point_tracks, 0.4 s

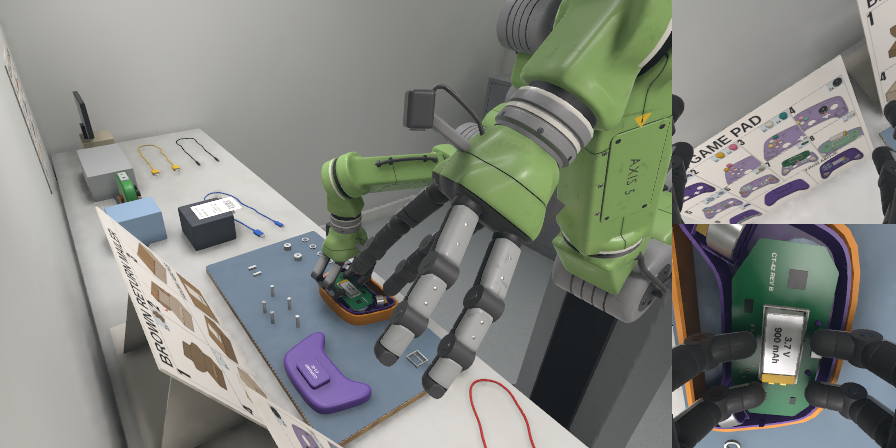R 18 133 912, 0 86 51, -76 33 -56, 30, tips 18 -23 130, 18 23 131, -18 21 130, -18 -21 130. L 44 62 329, -60 78 16, -5 -24 97, 126, tips 18 74 147, 18 -74 147, -18 -74 147, -18 74 147. Base. Camera 622, 0 -86 -51
0: (344.5, 238.0, 0.850)
1: (352.5, 281.5, 0.926)
2: (334.4, 291.2, 0.898)
3: (0.018, -0.023, 0.130)
4: (0.018, 0.023, 0.131)
5: (-0.018, 0.021, 0.130)
6: (-0.018, -0.021, 0.130)
10: (498.3, 178.4, 0.310)
11: (378.9, 271.6, 0.400)
12: (415.9, 357.2, 0.258)
13: (0.018, 0.074, 0.147)
14: (0.018, -0.074, 0.147)
15: (-0.018, -0.074, 0.147)
16: (-0.018, 0.074, 0.147)
base: (0.000, 0.000, 0.000)

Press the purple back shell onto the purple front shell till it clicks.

0: (344.0, 233.7, 0.842)
1: (354.7, 276.6, 0.921)
2: (331.1, 289.1, 0.885)
3: (0.018, -0.031, 0.131)
4: (0.018, 0.031, 0.131)
5: (-0.018, 0.031, 0.131)
6: (-0.018, -0.030, 0.131)
